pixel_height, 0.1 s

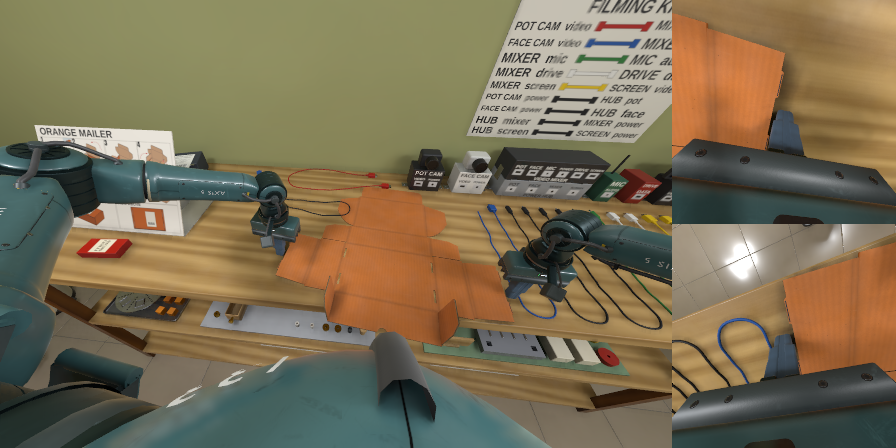R 421 489 270, 5 100 -2, -98 6 21, 0. L -156 489 399, -7 100 1, -98 -7 20, 0. Base. Head 12 44. Camera 510, 0 70 72, 100 0 0

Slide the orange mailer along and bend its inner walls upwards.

R508292016500500500500 L281251015500500500500 B500500500
